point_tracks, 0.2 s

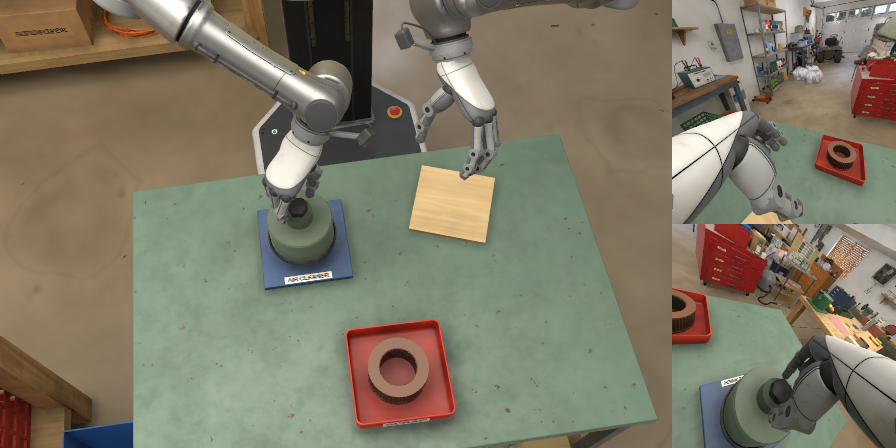R -66 -33 1234, 3 46 89, -67 67 -32, 31, tips 13 18 134, 16 84 135, 7 47 80, -11 43 71. L 170 -113 1106, -28 73 63, -76 -57 33, 79, tips 11 -3 134, 25 -99 136, 6 -99 136, -11 -99 131. Base. Camera 1236, -4 -46 -89
0: (291.1, 168.1, 1.127)
1: (307.1, 194.6, 1.242)
2: (287.3, 213.8, 1.225)
3: (0.013, 0.018, 0.134)
4: (0.016, 0.084, 0.135)
5: (0.007, 0.047, 0.080)
6: (-0.011, 0.043, 0.071)
10: (473.5, 86.8, 1.030)
11: (418.1, 134.9, 1.122)
12: (468.8, 168.6, 1.089)
13: (0.011, -0.003, 0.134)
14: (0.025, -0.099, 0.136)
15: (0.006, -0.099, 0.136)
16: (-0.011, -0.099, 0.131)
base: (0.000, 0.000, 0.000)

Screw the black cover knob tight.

0: (291.4, 168.4, 1.128)
1: (302.3, 193.9, 1.244)
2: (292.3, 214.9, 1.225)
3: (0.014, 0.023, 0.134)
4: (0.017, 0.080, 0.135)
5: (0.007, 0.047, 0.079)
10: (473.6, 86.7, 1.030)
11: (418.1, 134.8, 1.122)
12: (469.0, 168.5, 1.089)
15: (0.006, -0.098, 0.136)
